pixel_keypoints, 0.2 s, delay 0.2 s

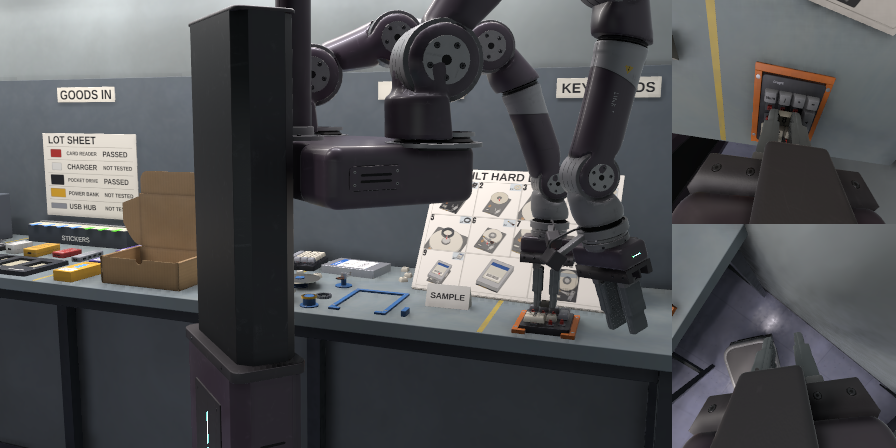R 421 140 1031, 31 93 19, 43 4 -90, 28. L 394 143 1341, -1 99 16, 92 7 -38, 17. Base. Camera 1245, 0 -99 -15

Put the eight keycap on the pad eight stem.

R768528500775638500801646500 L709521502714616503698613501 B500500500
